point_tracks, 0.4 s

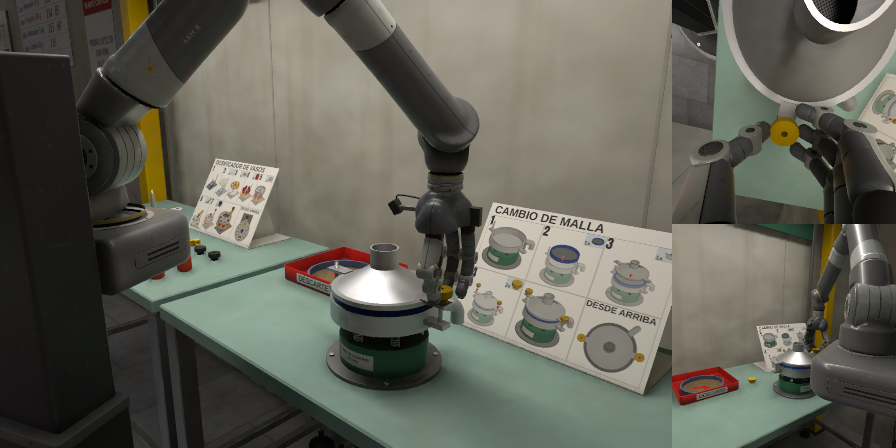R 187 112 938, 1 97 25, 56 -22 80, 34, tips 0 -29 176, 30 23 177, 0 28 178, -30 20 177. Base. Camera 542, -2 -97 -25
0: (442.7, 220.4, 0.908)
1: (433.7, 290.6, 0.917)
2: (445.8, 281.2, 0.960)
3: (0.000, -0.029, 0.176)
4: (0.030, 0.023, 0.177)
5: (0.000, 0.028, 0.178)
6: (-0.030, 0.020, 0.177)
base: (0.000, 0.000, 0.000)

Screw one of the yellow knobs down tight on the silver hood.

0: (443.0, 220.5, 0.907)
1: (429.9, 286.4, 0.936)
2: (451.3, 285.5, 0.939)
3: (0.000, -0.024, 0.175)
4: (0.030, 0.024, 0.177)
5: (0.000, 0.021, 0.177)
6: (-0.030, 0.021, 0.177)
